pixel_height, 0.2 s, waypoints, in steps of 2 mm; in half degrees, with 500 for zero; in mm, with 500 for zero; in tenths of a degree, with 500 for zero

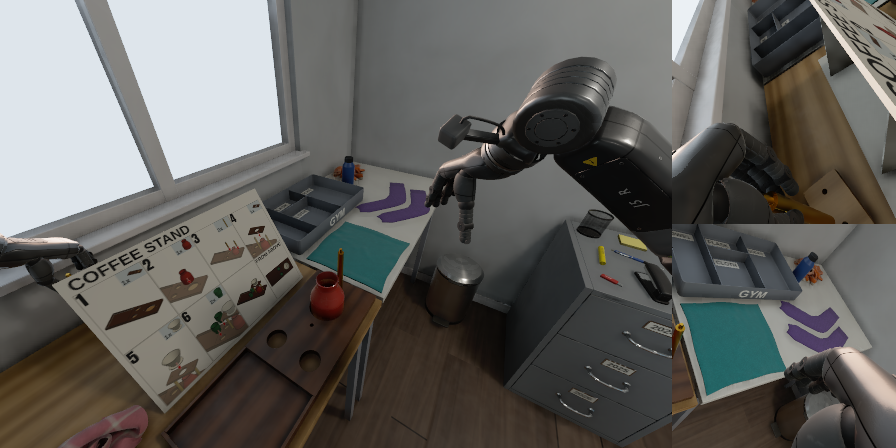R 201 235 379, 0 100 0, -14 0 99, 96, tips 15 -12 123, 21 106 124, 4 106 125, -13 107 122, -28 104 102. L -516 392 354, 0 100 1, -37 1 -93, 10, tips 14 -33 125, 21 -58 125, 4 -58 125, -12 -73 122, -28 -75 109. Base. Camera 1350, 1 55 83, 100 -1 0

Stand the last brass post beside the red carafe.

R446216557 L077282482500500500490t499494498i500500500m501506498r500500500l500500500 B500500500
